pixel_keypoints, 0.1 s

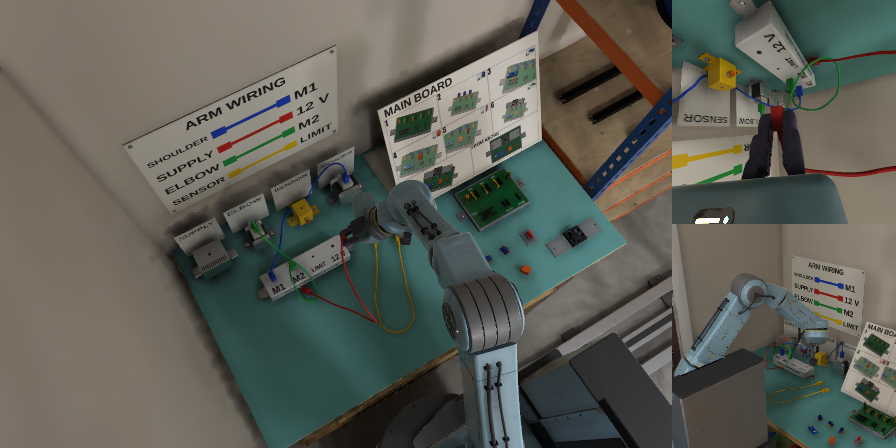R 25 35 1240, -63 36 69, 18 93 -32, 12. Base. Camera 1306, -1 -38 -93

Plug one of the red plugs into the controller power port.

R536487528499511526500524527 B500500500
